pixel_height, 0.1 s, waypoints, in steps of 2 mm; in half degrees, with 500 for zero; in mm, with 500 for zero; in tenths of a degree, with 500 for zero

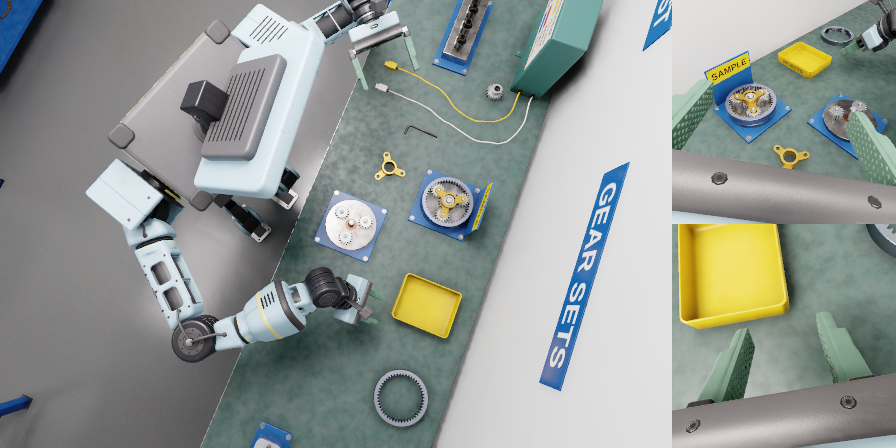R 92 1149 -22, 63 73 -24, -35 -1 -94, 53. L 113 921 507, 35 32 -88, -93 20 -30, 110. Base. Camera 2103, -1 98 17, 100 1 0

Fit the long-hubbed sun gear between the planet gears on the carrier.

R379358475497529497500 L389074591
